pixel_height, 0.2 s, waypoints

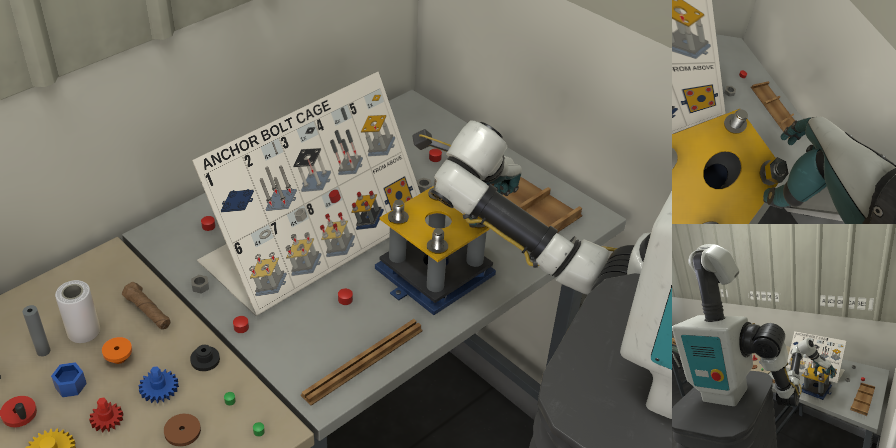R 235 1078 1278, 0 100 0, 46 0 89, 77, tips 15 1 124, 24 92 126, 6 92 125, -10 40 66, -21 39 60. Base. Camera 1237, -1 66 75, 100 2 0

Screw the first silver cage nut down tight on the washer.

R481197158500500500501t500500500i500500500m500500500r500500499l501500500 B500500500
